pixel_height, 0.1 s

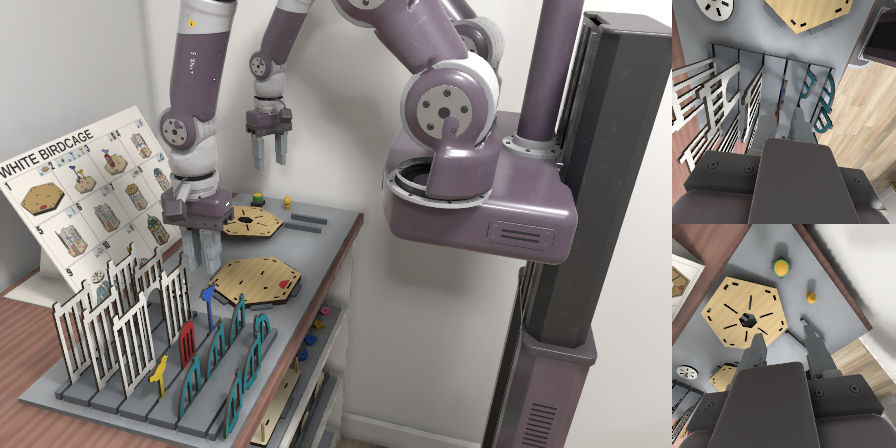R -134 471 1217, 1 100 -1, 76 0 65, 50. L -188 464 747, 3 100 -1, 97 -4 -26, 22. Base. Camera 625, 2 46 89, 100 -4 0

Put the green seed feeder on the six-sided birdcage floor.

R263170116501512501497 L204272141500500501498
